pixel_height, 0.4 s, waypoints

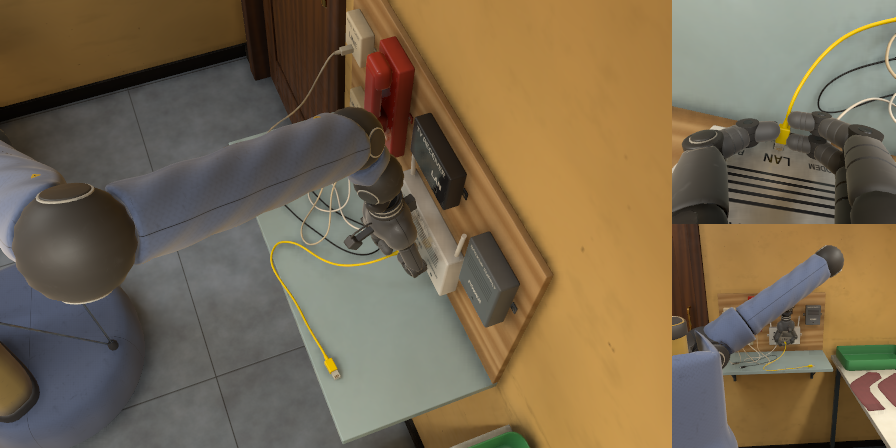R 113 1162 669, 19 98 8, -52 3 85, 8, tips 0 -16 159, 15 13 160, -15 14 161. Base. Camera 1238, 0 85 53, 100 0 0

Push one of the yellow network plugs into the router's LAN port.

R399252071500501499492t500504498i500497499m500493497 B500500501
